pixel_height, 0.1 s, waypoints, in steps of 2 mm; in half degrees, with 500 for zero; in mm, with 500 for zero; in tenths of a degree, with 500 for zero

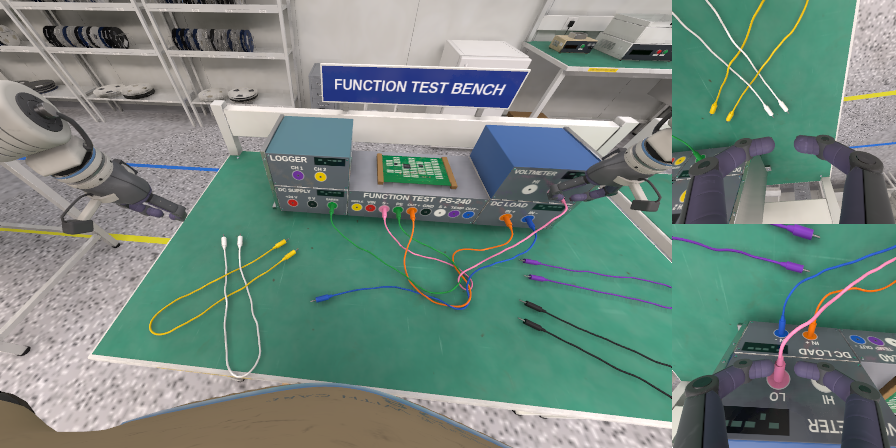R 535 371 386, 2 94 33, -100 0 4, 20, tips 0 -18 130, 0 18 131. L -336 340 305, 6 96 29, -98 0 20, 19, tips 0 18 130, 0 -17 130. Base. Camera 1384, 0 77 64, 100 0 0

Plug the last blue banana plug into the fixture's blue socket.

R550209510494474500499t500500499i500499500 L169216521501500501499t500500500i500500500 B500499500
